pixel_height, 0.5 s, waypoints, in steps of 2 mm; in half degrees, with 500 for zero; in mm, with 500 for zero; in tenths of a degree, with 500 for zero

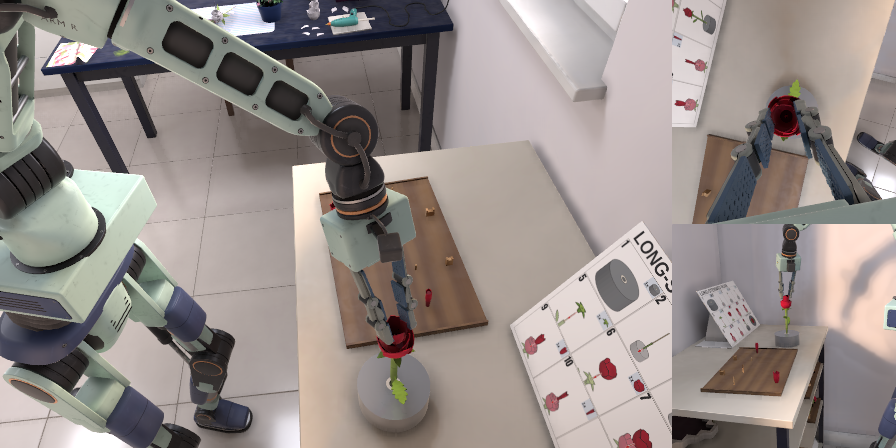R 35 587 365, 19 94 -29, -83 0 -56, 27. Base. Camera 1629, -6 73 68, 100 8 0

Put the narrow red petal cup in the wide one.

R393322517500500500495 B500500500
